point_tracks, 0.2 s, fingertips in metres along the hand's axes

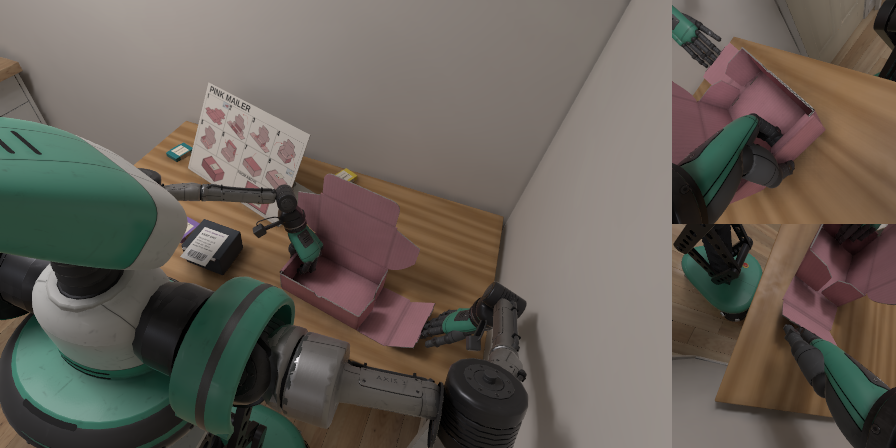R 293 302 935, 27 82 50, -73 -16 66, 29, tips 55 104 74, 27 144 97, 4 153 102, -17 145 97, -40 123 85. L -103 117 1119, -22 53 82, -72 -66 23, 5, tips 15 -34 124, 23 -55 125, 6 -53 123, -10 -43 56, -22 -42 51. Base. Camera 937, 6 -67 -74
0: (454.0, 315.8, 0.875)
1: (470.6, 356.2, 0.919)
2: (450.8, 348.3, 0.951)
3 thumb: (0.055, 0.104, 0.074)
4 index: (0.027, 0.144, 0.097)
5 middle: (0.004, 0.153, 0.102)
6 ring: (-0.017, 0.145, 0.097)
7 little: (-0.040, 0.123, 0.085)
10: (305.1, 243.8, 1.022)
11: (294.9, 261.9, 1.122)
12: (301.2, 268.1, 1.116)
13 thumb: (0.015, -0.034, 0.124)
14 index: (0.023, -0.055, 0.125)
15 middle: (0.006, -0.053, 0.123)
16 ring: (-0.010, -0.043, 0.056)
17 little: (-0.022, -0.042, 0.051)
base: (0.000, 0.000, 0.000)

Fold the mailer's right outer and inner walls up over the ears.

0: (451.8, 311.3, 0.868)
1: (464.4, 350.9, 0.920)
2: (444.4, 341.9, 0.950)
10: (304.8, 244.9, 1.027)
11: (295.3, 263.4, 1.127)
12: (300.2, 268.3, 1.122)
13 thumb: (0.013, -0.052, 0.117)
14 index: (0.022, -0.048, 0.122)
15 middle: (0.006, -0.050, 0.122)
17 little: (-0.022, -0.042, 0.052)
